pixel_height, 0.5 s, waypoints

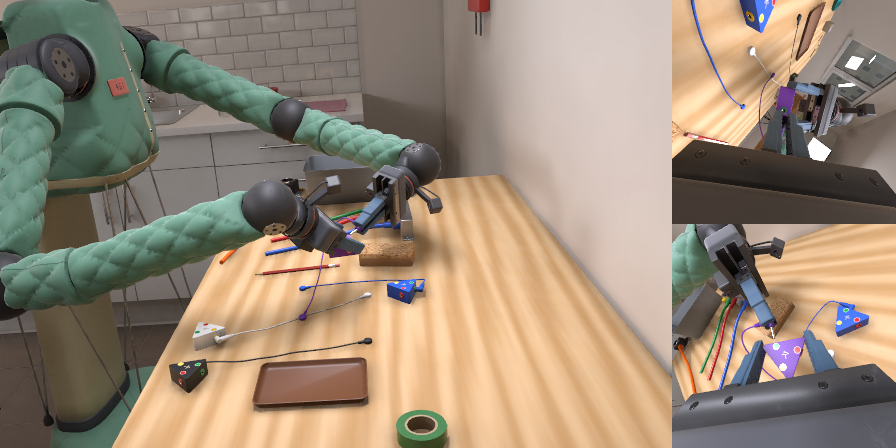R -14 415 1141, 56 53 64, 56 34 -76, 55. L 16 408 1186, -62 34 -71, -3 -91 -41, 8. Camera 524, -3 32 95, 100 8 0

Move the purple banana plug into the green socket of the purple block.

R344236109499497498490 L359225115501503500493
